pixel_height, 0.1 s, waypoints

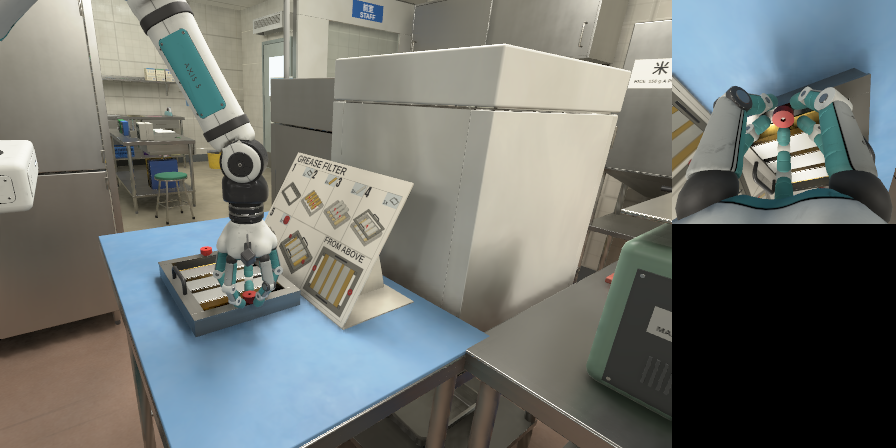R -148 357 631, 0 100 0, -76 0 65, 36, tips 0 -26 146, 25 -8 146, 15 21 146, -15 21 146, -25 -8 147. Base. Camera 408, 1 32 95, 100 -4 0

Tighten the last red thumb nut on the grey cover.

R248293051500501500487t500508500i493503500m496494500r505493500l509503500 B500500500
